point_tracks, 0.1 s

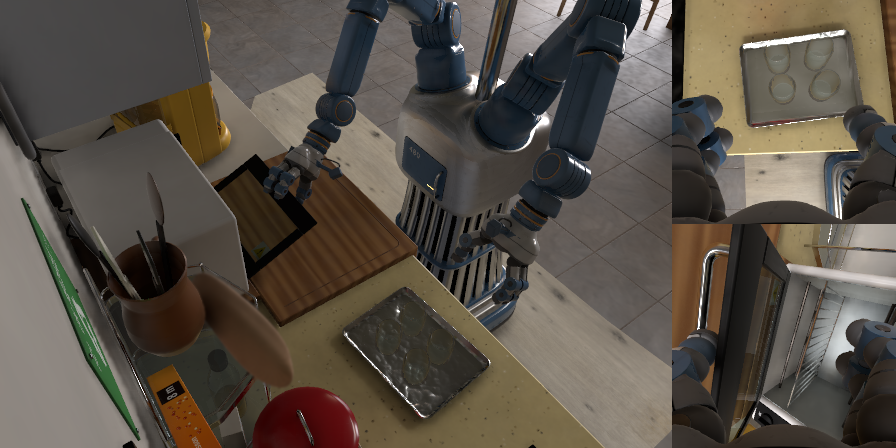R -107 -66 1226, -49 87 -4, -33 -23 -91, 92, tips 0 -59 116, 15 55 117, -15 55 118. L 266 88 1000, -51 79 34, -56 -60 57, 89, tips 0 57 116, 15 -55 118, -15 -55 118. Camera 988, 0 -68 -73
0: (313.1, 146.4, 1.231)
1: (296.5, 200.1, 1.277)
2: (275.5, 186.0, 1.175)
3: (0.000, -0.059, 0.116)
4: (0.015, 0.055, 0.117)
5: (-0.015, 0.055, 0.118)
10: (523.9, 219.3, 0.960)
11: (461.3, 252.7, 1.031)
12: (504.4, 292.5, 0.969)
13: (0.000, 0.057, 0.116)
14: (0.015, -0.055, 0.118)
15: (-0.015, -0.055, 0.118)

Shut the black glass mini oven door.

0: (307.3, 135.1, 1.201)
1: (288.9, 190.5, 1.241)
2: (268.3, 173.7, 1.142)
3: (0.000, -0.056, 0.116)
10: (524.1, 219.1, 0.960)
11: (461.4, 252.4, 1.032)
12: (504.7, 292.4, 0.969)
13: (0.000, 0.058, 0.116)
